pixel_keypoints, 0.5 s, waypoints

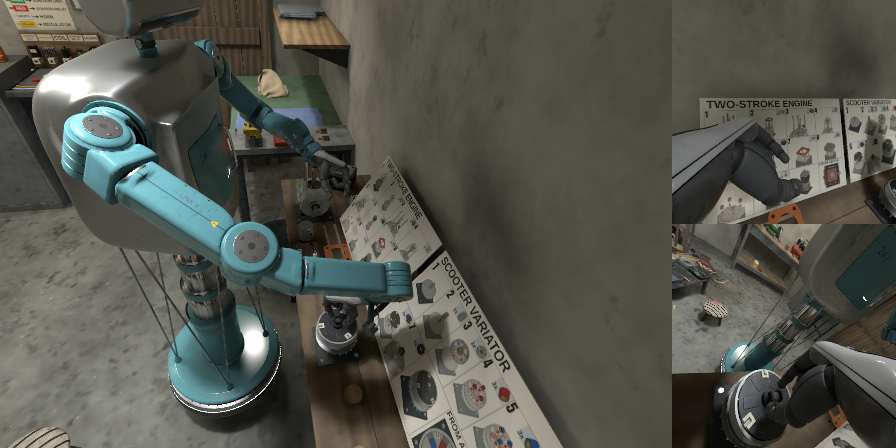R 6 223 826, -6 75 66, -83 -41 38, 13, tips 15 27 125, 16 66 125, 7 43 74. L 4 -88 1017, 10 99 -10, -98 9 -18, 15, tips 15 -26 124, 15 -69 125, 6 -44 74. Base. Camera 836, 6 -75 -66

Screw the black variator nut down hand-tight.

R504592505505644505498635502t500506500i500493500m500500500 L496395500495455501505453499t500500500i500500500m500500500 B500500500
